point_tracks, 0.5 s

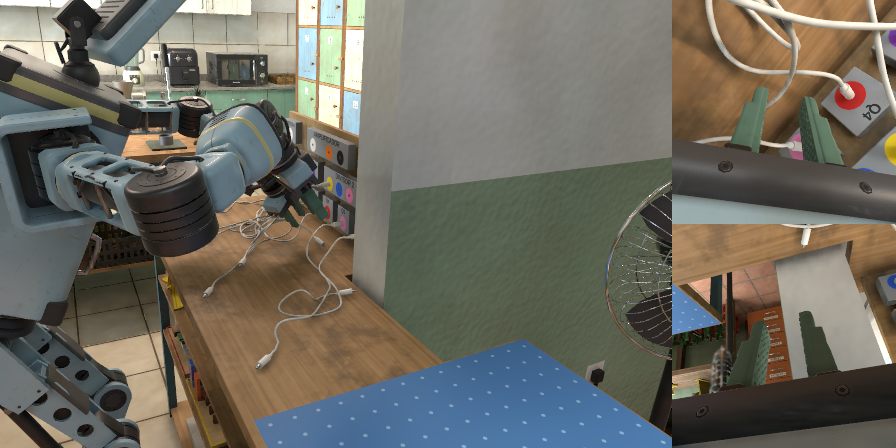R -36 -28 1035, 49 69 53, -44 -33 83, 28. L -107 -17 1473, 37 61 70, 41 -78 46, 29. Base. Camera 568, 3 -94 -35
0: (283.4, 162.3, 0.971)
1: (321.7, 212.7, 1.014)
2: (311.5, 205.1, 1.055)
10: (277.1, 188.7, 1.388)
11: (300.3, 210.1, 1.484)
12: (292.4, 224.0, 1.461)
base: (0.000, 0.000, 0.000)

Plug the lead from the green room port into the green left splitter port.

0: (283.6, 162.2, 0.971)
1: (321.9, 212.6, 1.014)
2: (311.6, 205.1, 1.055)
10: (286.5, 199.8, 1.410)
11: (308.5, 220.7, 1.504)
12: (301.4, 233.5, 1.483)
